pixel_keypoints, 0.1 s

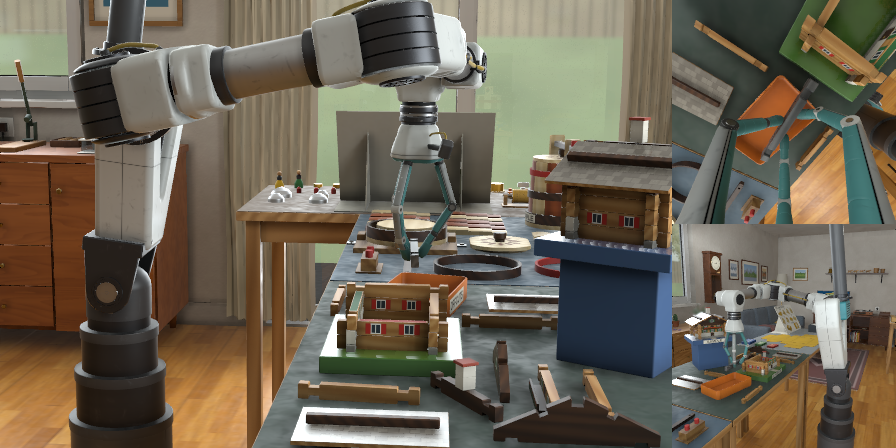R 129 42 1697, 0 99 17, -100 -1 6, 27, tips 0 -7 199, 23 14 199, -23 14 200. Base. Camera 425, 1 -99 -16

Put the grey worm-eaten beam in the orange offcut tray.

R583442530592550528572549531t500508497i497495500m503494499 B500500500
